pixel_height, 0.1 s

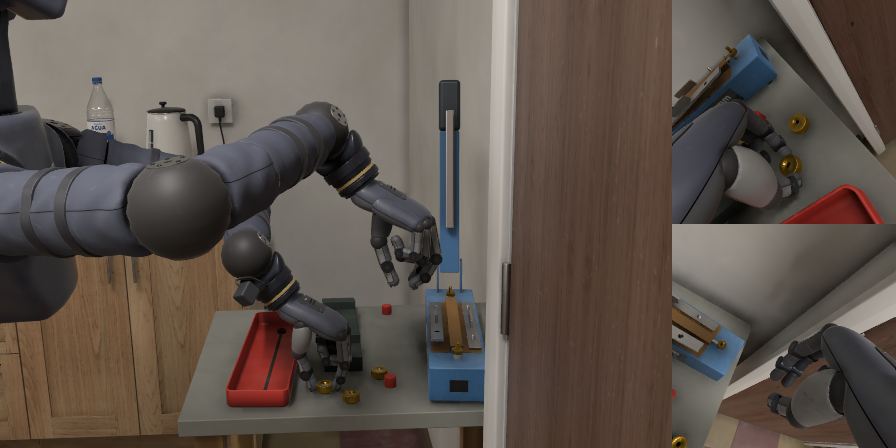R 81 323 1005, 0 100 0, 99 0 -10, 11, tips 15 34 125, 23 59 125, 7 60 126, -10 40 66, -21 39 60. L -28 509 1085, 4 100 0, -99 4 11, 9, tips 15 -29 124, 16 -61 125, 6 -44 71, -9 -40 63, -21 -39 56. Base. Camera 525, -1 24 97, 100 2 0

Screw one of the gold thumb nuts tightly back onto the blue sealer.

R403275202500500500499t500500500i500499500m500500500r500500499l500500500 L325381016500500500491t502485496i502514496m500500497r500500497l500499498 B500500500
